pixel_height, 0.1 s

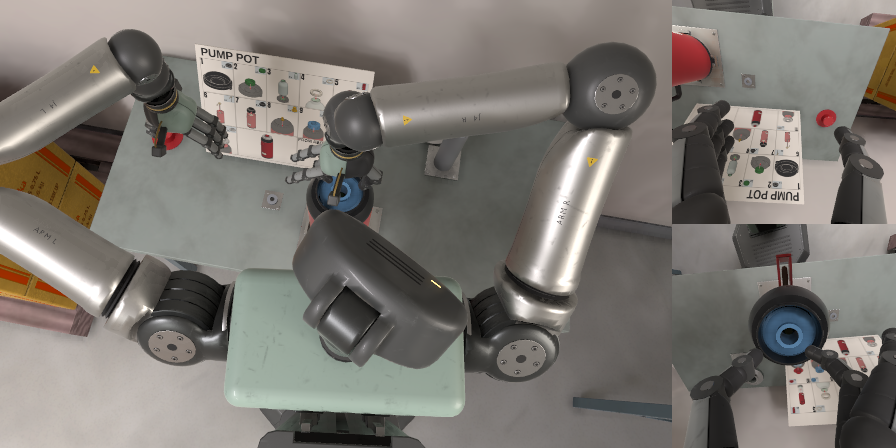R 21 865 356, 0 100 -1, -98 0 19, 49, tips 0 -34 145, 23 102 129, 0 32 147, -23 103 129. L -298 899 463, 1 100 1, -98 1 18, 119, tips 0 70 146, 23 -68 147, 0 -67 147, -23 -68 147. Base. Camera 1225, 0 95 30, 100 0 0

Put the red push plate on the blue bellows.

R360177360500500500501t500499500i500500500m500500499r500500500 L183135305500500500483t500491499i500510499m500510499r500510499 B500500500
